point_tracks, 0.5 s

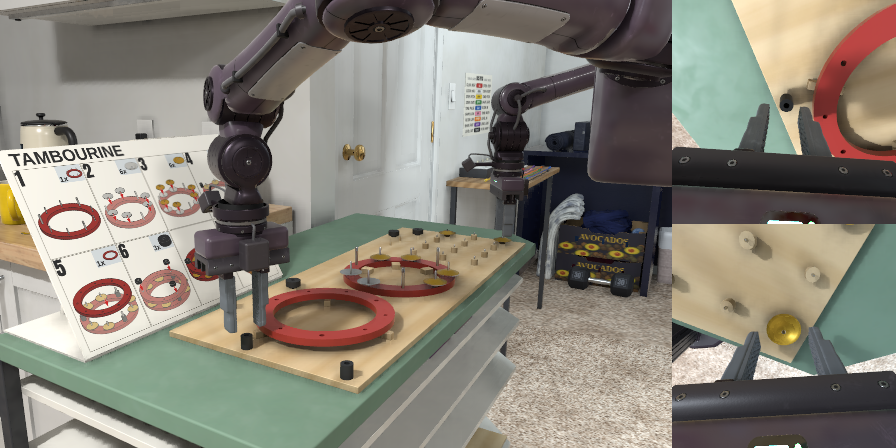R 381 9 1289, 0 98 22, 3 -22 98, 51. L -119 124 742, 0 98 22, 83 -12 54, 30. Base. Camera 334, 0 -98 -22
0: (506.1, 174.4, 1.263)
1: (506.8, 230.6, 1.255)
2: (498.6, 223.6, 1.324)
10: (240.9, 228.3, 0.716)
11: (261.5, 313.9, 0.756)
12: (226.2, 321.8, 0.729)
base: (0.000, 0.000, 0.000)

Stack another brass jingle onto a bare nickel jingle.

0: (505.1, 182.8, 1.268)
1: (505.9, 238.8, 1.259)
2: (497.7, 231.5, 1.328)
10: (240.8, 228.4, 0.716)
11: (261.3, 314.0, 0.756)
12: (226.1, 321.9, 0.729)
